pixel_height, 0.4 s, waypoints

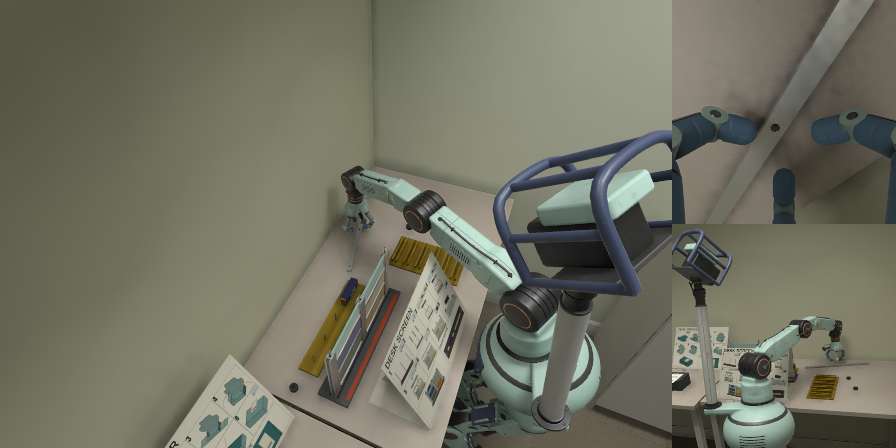R -10 1240 1179, 0 100 0, -97 0 24, 44, tips 0 -30 133, 26 15 132, -26 15 133. Base. Camera 1266, -6 72 69, 100 8 0

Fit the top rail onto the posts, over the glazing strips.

R357230000500500500499t500500500i500500500m500499500 B500500500
